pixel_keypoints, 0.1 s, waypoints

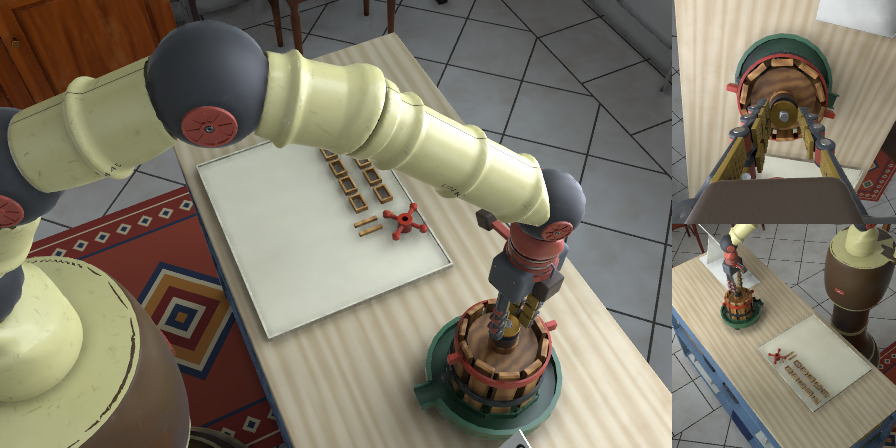R 254 140 1038, 4 59 81, -80 50 -33, 35. Base. Camera 1163, -5 -59 -81

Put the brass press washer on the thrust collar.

R683582508687625509652665505 B500500500
